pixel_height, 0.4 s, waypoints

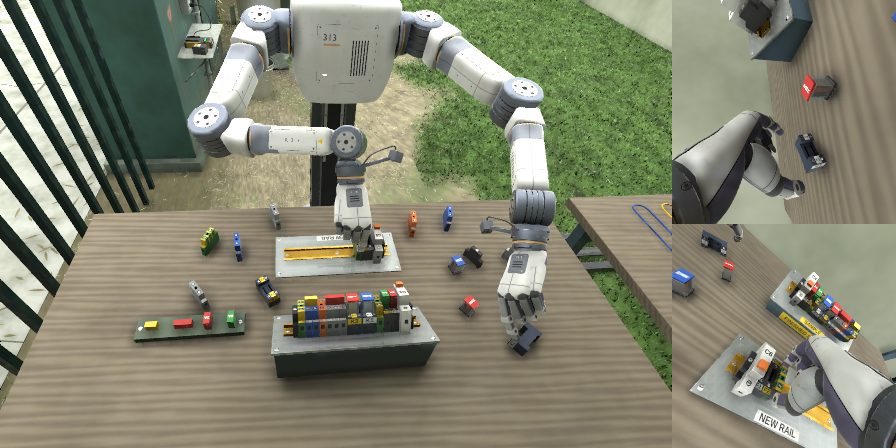R 84 641 560, 2 100 -1, 12 -1 -99, 23, tips 14 20 124, 16 69 125, 6 45 63, -10 42 56, -22 42 51. L 408 631 358, 45 72 -54, 76 1 65, 54, tips 15 1 124, 15 -93 125, 6 -44 74, -10 -40 66, -22 -39 60. Base. Camera 693, 4 72 69, 100 -5 0

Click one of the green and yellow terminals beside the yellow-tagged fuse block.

R356239052501500501504t500496500i500504500m500499501r499500500l501499501 L518331022500500500485t500489500i500513500m500500500r500500500l500500500 B500500500
